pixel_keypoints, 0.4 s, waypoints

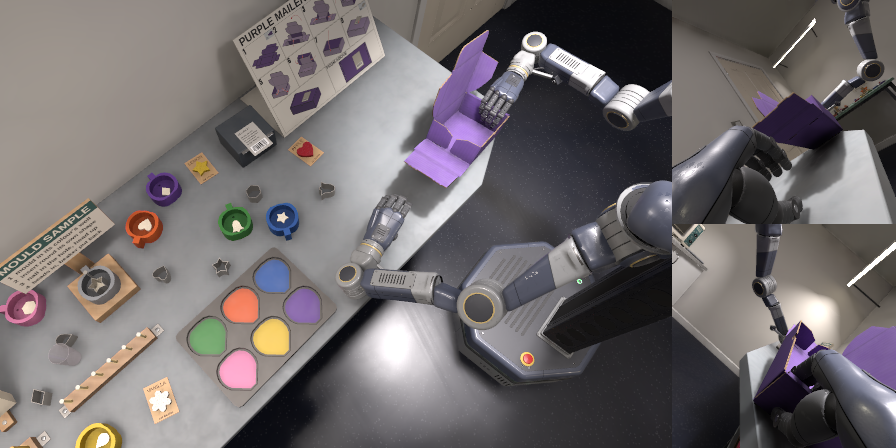R 444 -289 1394, -40 77 50, -39 36 -85, 5, tips 15 39 123, 21 58 125, 4 58 125, -13 57 122, -27 60 109. L 169 -28 1259, 39 -37 84, -31 81 50, 32, tips 15 -23 124, 21 -70 125, 4 -70 125, -12 -71 122, -27 -73 109. Base. Camera 1183, 1 -40 -92

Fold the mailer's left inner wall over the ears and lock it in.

R679289500655346497654348503t498513495i499488495m500496498r500498499l500500500 L553507503563494504572466501t500501500i500500499m500501500r500500500l500500500
